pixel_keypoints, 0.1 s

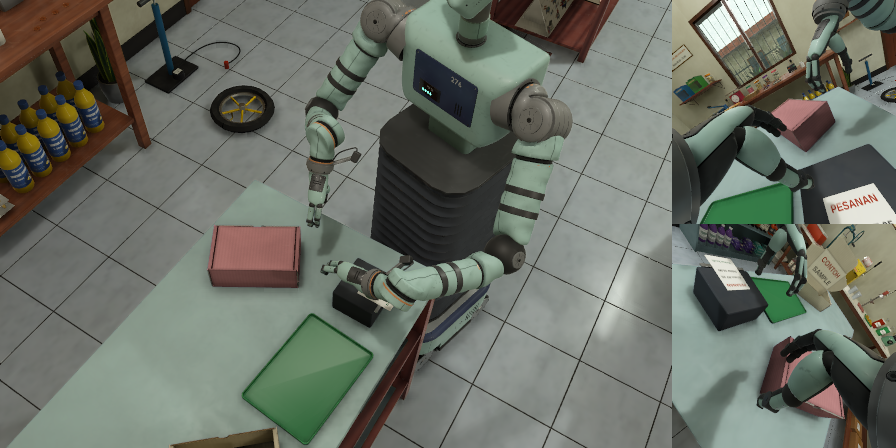R -40 -30 1559, 1 54 84, -29 81 -51, 60, tips 13 3 104, 18 76 105, 4 75 105. L 18 120 1453, -19 22 96, 90 43 8, 69, tips 13 3 105, 18 -79 105, 3 -80 105. Base. Camera 2180, 2 -59 -80

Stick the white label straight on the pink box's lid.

R481437500488463499479498501t499499500i500500500m500500500 L531569499530591499501569498t500497500i500512500m500512500 B500500500
